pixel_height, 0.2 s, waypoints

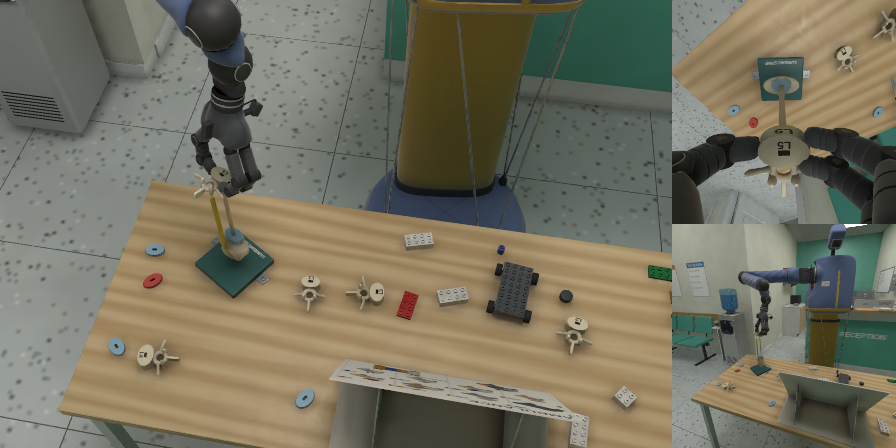R -241 1114 862, -18 96 -23, 68 -4 -73, 38, tips 0 -34 159, 15 28 159, -15 25 160. Base. Camera 1415, -1 83 56, 100 1 0

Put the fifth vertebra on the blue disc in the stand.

R220181297500501498485t500507497i500491496m500496498 B500500500
